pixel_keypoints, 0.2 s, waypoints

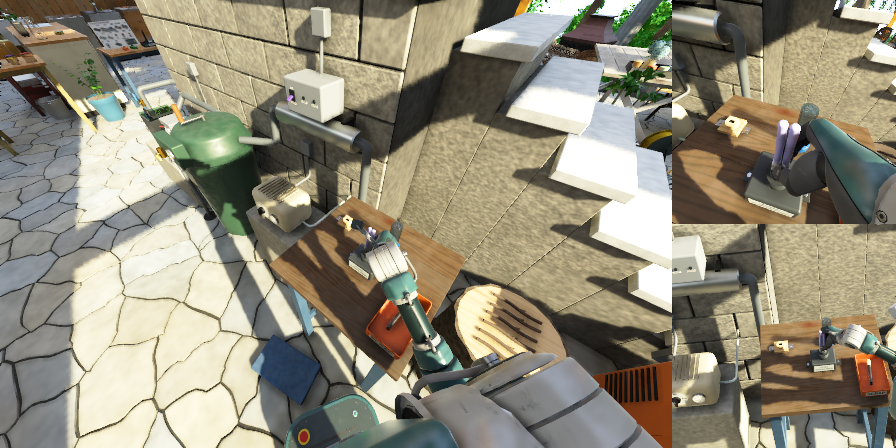R 105 75 709, -35 32 88, 69 -55 47, 8, tips 15 35 124, 22 58 125, 5 59 124, -10 43 56, -22 42 51. Base. Camera 688, 0 -66 -75

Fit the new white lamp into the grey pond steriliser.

R553518499530536503535531496t503526488i498486494m500488494r500500500l500500500 B500500500
